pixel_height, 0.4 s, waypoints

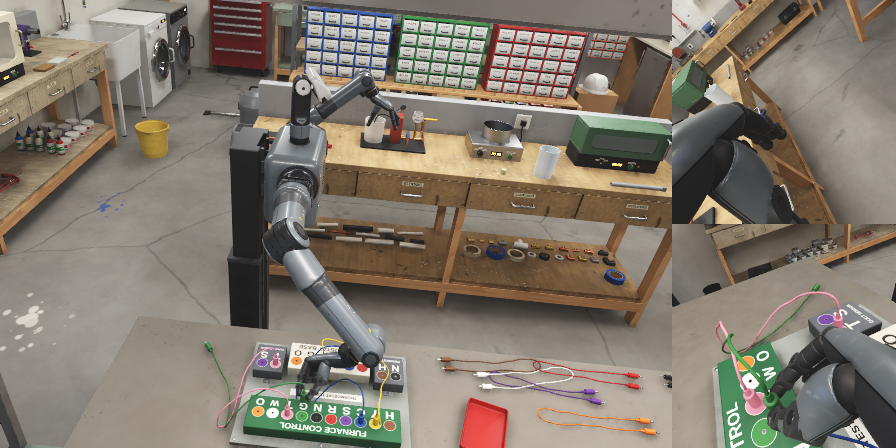R 6 1091 910, -38 69 -62, -74 17 65, 1, tips 16 33 123, 24 58 125, 6 45 64, -14 43 56. L 267 826 2160, 0 100 0, -100 0 8, 96, tips 17 13 122, 29 -106 123, 6 -107 125, -18 -107 121. Base. Camera 1185, 4 53 85, 100 -8 0

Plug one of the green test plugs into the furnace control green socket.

R304395091498500498499t503509498i499491497m500500500r500500500 L381124359 B500500500
